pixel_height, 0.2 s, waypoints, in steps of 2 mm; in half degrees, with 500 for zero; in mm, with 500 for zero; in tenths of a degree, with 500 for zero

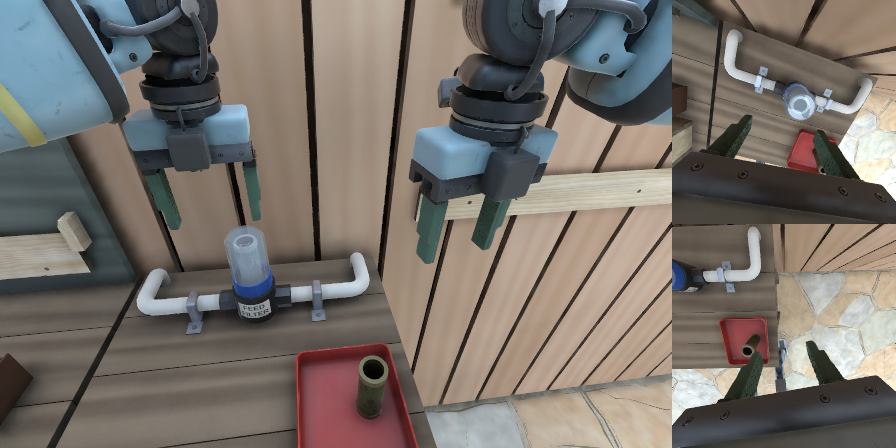R 127 208 261, 0 100 0, 95 0 32, 60. L -148 210 322, 0 100 1, 98 0 21, 85. Base. Camera 1181, 0 58 82, 100 0 0

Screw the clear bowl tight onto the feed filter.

R454242487500500500500 L176229488500500500500 B500500500
